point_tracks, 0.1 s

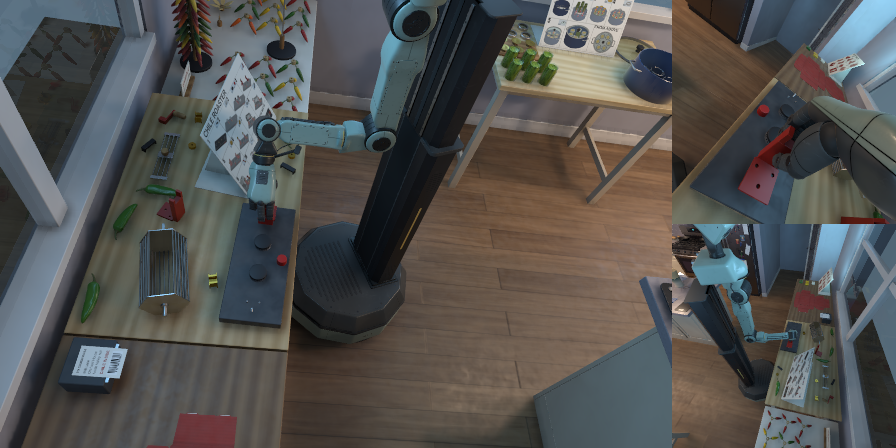R -218 -41 1504, -13 58 81, -4 81 -59, 12, tips 20 41 148, 31 73 150, 9 72 149, -13 52 67. Base. Camera 1352, 15 -56 -81
0: (266.2, 185.4, 1.407)
1: (266.1, 205.9, 1.513)
2: (264.8, 214.0, 1.494)
3: (0.020, 0.041, 0.148)
4: (0.031, 0.073, 0.150)
5: (0.009, 0.072, 0.149)
6: (-0.013, 0.052, 0.067)
base: (0.000, 0.000, 0.000)

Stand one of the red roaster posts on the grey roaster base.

0: (266.7, 185.3, 1.411)
1: (266.5, 207.2, 1.514)
2: (265.7, 212.3, 1.502)
3: (0.023, 0.070, 0.136)
4: (0.028, 0.058, 0.145)
5: (0.007, 0.058, 0.142)
